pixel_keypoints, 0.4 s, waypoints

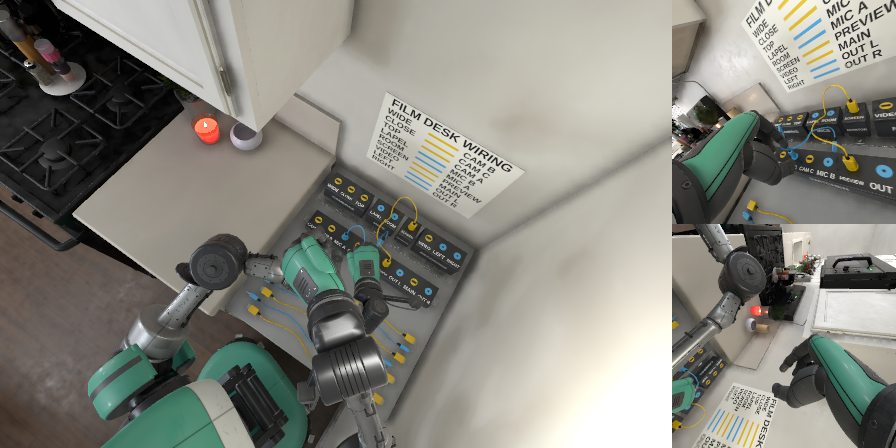R -17 41 540, 33 -34 88, -85 -52 11, 10, tips 15 29 125, 15 65 125, 6 44 74, -10 40 66, -21 39 60. L 84 88 906, 0 0 100, 5 100 0, 10, tips 15 -29 124, 15 -64 125, 7 -44 75, -10 -40 66, -21 -39 59. Base. Camera 1028, 8 -35 -93

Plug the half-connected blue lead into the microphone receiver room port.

R455594500495543501482530500t500500500i499500500m500500499r500500500l500500500 L553529528544529525544517524t500500500i500500500m500500499r500500499l500500500 B500500500
